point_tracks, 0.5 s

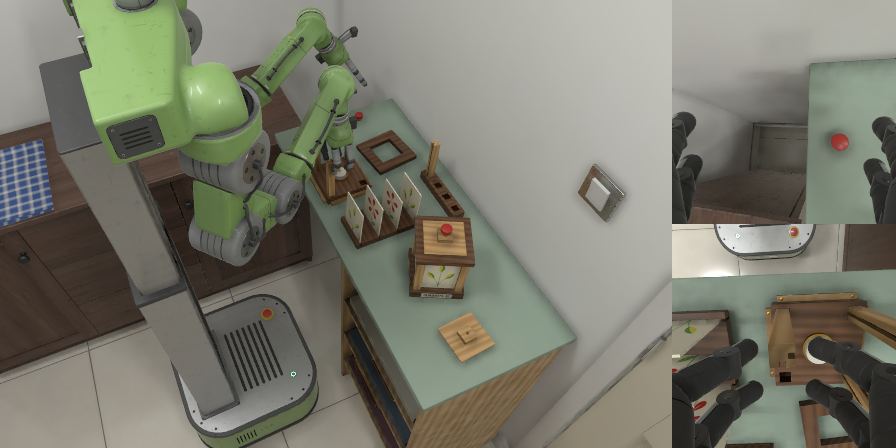R 1 -166 1431, 0 60 80, -39 -73 55, 37, tips 18 -26 147, 18 26 146, -18 25 147, -18 -25 147. L 36 -471 1635, 40 17 90, 43 84 -34, 126, tips 18 74 147, 18 -74 147, -18 -74 147, -18 74 147. Base. Camera 1188, -1 -60 -80
0: (335.4, 126.5, 1.335)
1: (339.8, 167.5, 1.415)
2: (331.4, 153.1, 1.447)
3: (0.018, -0.026, 0.147)
4: (0.018, 0.026, 0.146)
5: (-0.018, 0.025, 0.147)
6: (-0.018, -0.025, 0.147)
10: (330.7, 48.7, 1.527)
11: (357.5, 85.0, 1.610)
12: (336.4, 49.3, 1.661)
13: (0.018, 0.074, 0.147)
14: (0.018, -0.074, 0.147)
15: (-0.018, -0.074, 0.147)
16: (-0.018, 0.074, 0.147)
base: (0.000, 0.000, 0.000)

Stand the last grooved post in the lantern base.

0: (353.3, 111.1, 1.309)
1: (358.3, 153.4, 1.390)
2: (349.3, 139.2, 1.421)
3: (0.018, -0.027, 0.147)
4: (0.018, 0.027, 0.147)
6: (-0.018, -0.026, 0.147)
10: (330.7, 48.8, 1.527)
11: (357.5, 85.0, 1.610)
12: (336.4, 49.3, 1.660)
